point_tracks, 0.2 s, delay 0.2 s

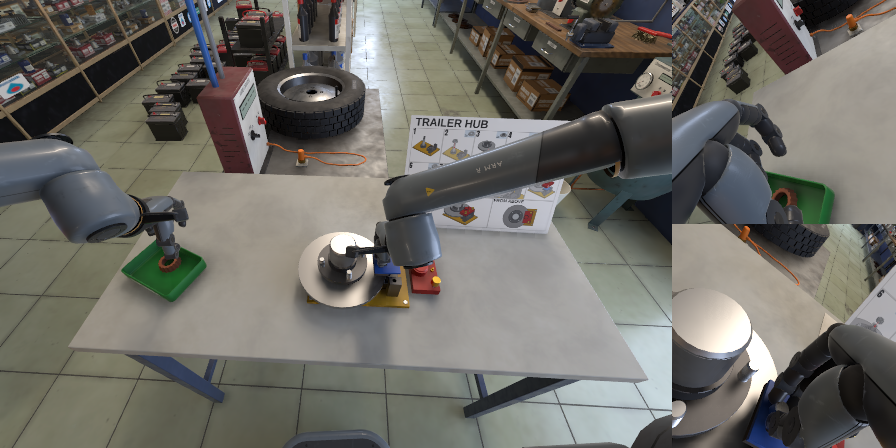R 102 76 628, -2 66 75, 8 -75 66, 5, tips 17 36 123, 24 58 125, 6 57 124, -13 42 57. L -320 28 563, 0 65 76, 29 73 -62, 29, tips 18 -16 108, 27 -78 109, 6 -44 75, -13 -40 66. Head -2 49. Camera 1480, 0 -66 -75
0: (388.9, 221.1, 0.538)
1: (380.5, 261.3, 0.620)
2: (380.2, 252.1, 0.636)
3: (0.017, 0.036, 0.123)
4: (0.024, 0.058, 0.125)
5: (0.006, 0.057, 0.124)
6: (-0.013, 0.042, 0.057)
10: (146.8, 193.7, 0.472)
11: (176.2, 246.5, 0.548)
12: (177.7, 228.2, 0.579)
13: (0.018, -0.016, 0.108)
14: (0.027, -0.078, 0.109)
15: (0.006, -0.044, 0.075)
16: (-0.013, -0.040, 0.066)
head: (-0.037, 0.851)

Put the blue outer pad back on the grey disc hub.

0: (388.5, 225.3, 0.549)
1: (379.8, 263.3, 0.632)
2: (379.8, 256.1, 0.645)
3: (0.018, 0.051, 0.118)
4: (0.024, 0.048, 0.121)
5: (0.006, 0.049, 0.121)
6: (-0.013, 0.041, 0.057)
10: (146.6, 193.8, 0.472)
11: (176.0, 246.6, 0.548)
12: (177.5, 228.2, 0.578)
13: (0.018, -0.015, 0.108)
